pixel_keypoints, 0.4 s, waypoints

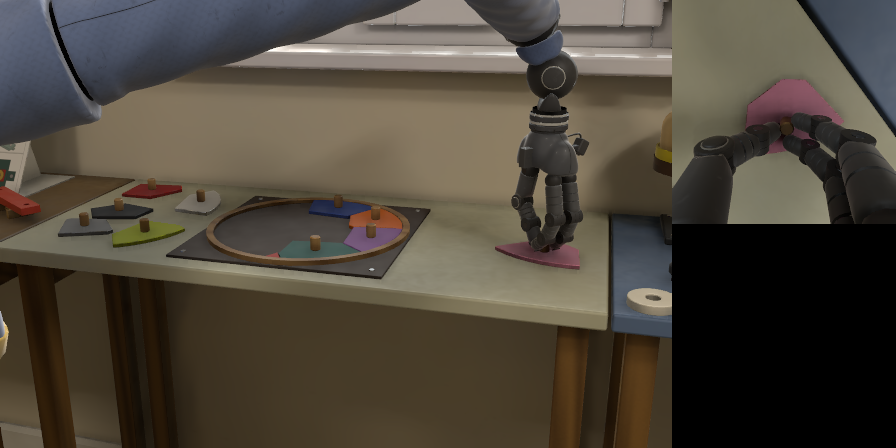R 338 19 1313, 2 95 31, 44 27 -85, 6, tips 0 -15 177, 15 18 178, -15 9 178. Base. Camera 455, -2 -95 -31

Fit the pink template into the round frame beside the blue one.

R707407499698510497707515501t500504499i500495500m500499501 B500500500
